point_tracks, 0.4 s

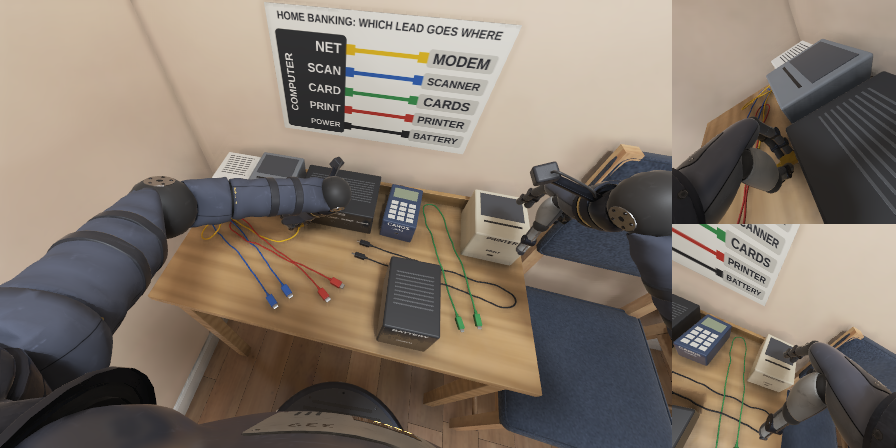R 350 -1 535, -13 53 84, 40 -74 54, 96, tips 15 -12 123, 23 106 124, 6 106 125, -10 41 66, -21 39 60. L -95 -9 798, 3 45 89, 97 20 -13, 11, tips 14 -36 123, 23 -62 125, 5 -62 124, -10 -43 56, -22 -41 51. Base. Head 9 54. Camera 685, 0 -58 -81
0: (577.0, 179.8, 0.434)
1: (521.6, 246.9, 0.503)
2: (525.0, 200.5, 0.566)
3: (0.015, -0.012, 0.123)
4: (0.023, 0.106, 0.124)
5: (0.006, 0.106, 0.125)
6: (-0.010, 0.041, 0.066)
7: (-0.021, 0.039, 0.060)
10: (293.8, 196.9, 0.691)
11: (306.1, 220.9, 0.796)
12: (295.4, 218.8, 0.801)
13: (0.014, -0.036, 0.123)
14: (0.023, -0.062, 0.125)
15: (0.005, -0.062, 0.124)
16: (-0.010, -0.043, 0.056)
17: (-0.022, -0.041, 0.051)
base: (0.000, 0.000, 0.000)
head: (0.150, 0.950)

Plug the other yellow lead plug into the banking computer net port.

0: (576.8, 179.6, 0.435)
1: (521.5, 246.7, 0.504)
2: (524.9, 200.5, 0.567)
5: (0.005, 0.106, 0.125)
7: (-0.020, 0.038, 0.061)
10: (295.8, 194.0, 0.697)
11: (306.2, 217.8, 0.803)
12: (299.3, 216.5, 0.806)
13: (0.017, -0.062, 0.111)
14: (0.021, -0.048, 0.120)
15: (0.005, -0.048, 0.118)
16: (-0.010, -0.044, 0.056)
17: (-0.021, -0.041, 0.051)
base: (0.000, 0.000, -0.001)
head: (0.148, 0.950)
